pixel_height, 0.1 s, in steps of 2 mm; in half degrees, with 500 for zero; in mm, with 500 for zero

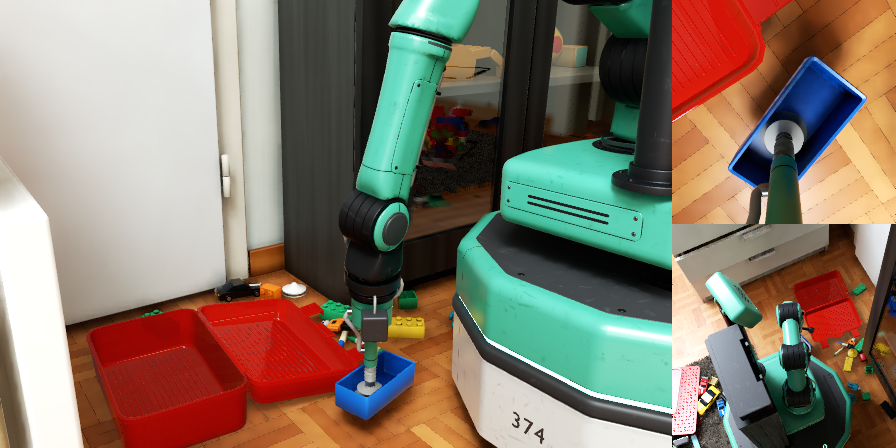R 47 512 749, 1 99 12, 100 -1 3, 0. Camera 548, 0 33 95, 100 0 0

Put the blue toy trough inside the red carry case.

R369373038501500500500
